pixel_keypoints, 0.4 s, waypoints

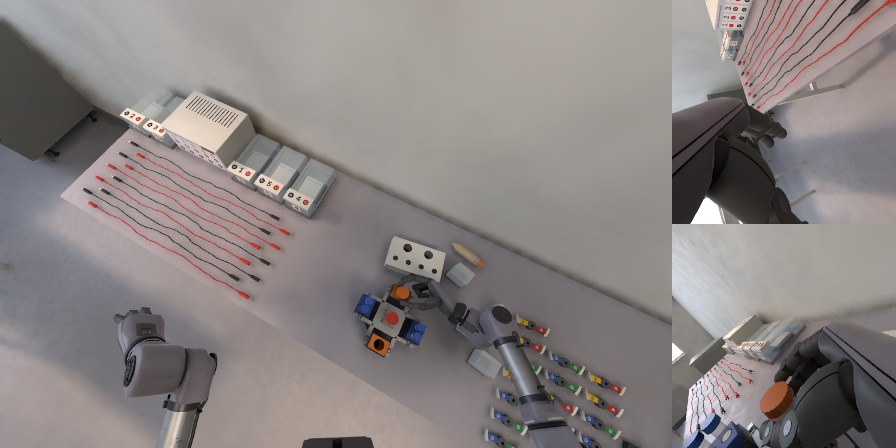R 197 201 761, -96 12 24, -3 -94 34, 36, tips 16 21 124, 23 73 125, 5 71 126, -12 41 56, -28 39 52. L -449 276 595, -68 57 46, 24 77 -59, 96, tips 15 12 123, 26 -105 124, 5 -106 125, -16 -106 122, -40 -102 103. Base. Camera 916, 0 -36 -93

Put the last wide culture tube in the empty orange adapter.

R612597492568618491566584496t499497500i500502500m500504500r500499509l500498507 L322648500 B500500500
